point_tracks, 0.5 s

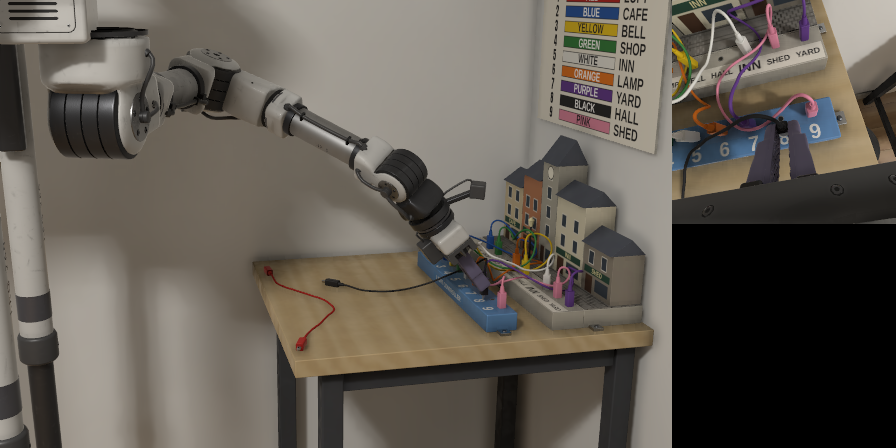R 231 91 1424, 59 74 32, 21 24 -95, 11. Base. Camera 517, 0 -97 -25
0: (436.8, 224.3, 1.386)
1: (474.6, 276.3, 1.439)
2: (481.5, 282.0, 1.410)
base: (0.000, 0.000, 0.000)

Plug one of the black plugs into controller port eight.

0: (445.4, 222.8, 1.393)
1: (483.8, 275.4, 1.441)
2: (488.4, 279.2, 1.422)
